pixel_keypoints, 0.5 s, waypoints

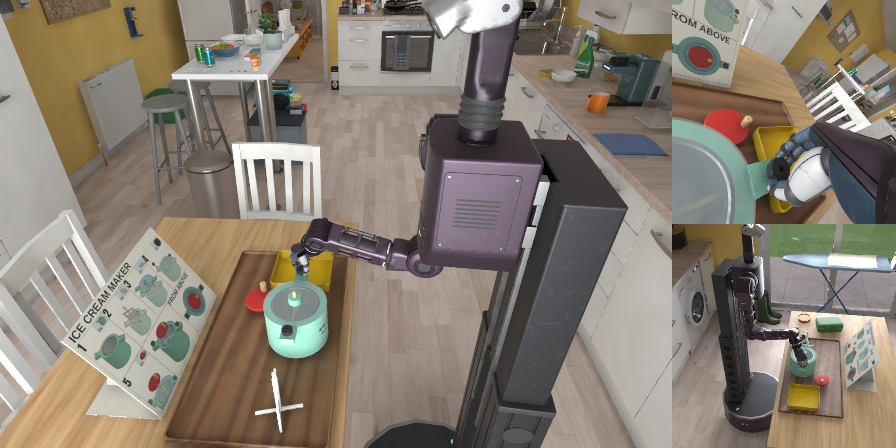R -98 130 1244, 3 83 56, -55 -45 70, 21, tips 13 23 104, 20 58 105, 5 55 105, -8 34 54, -18 33 48. Base. Camera 956, -2 -83 -56

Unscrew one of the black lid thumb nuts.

R462516500470565513461567487t500512497i500493498m500495498r500500497l501500496 B500500500
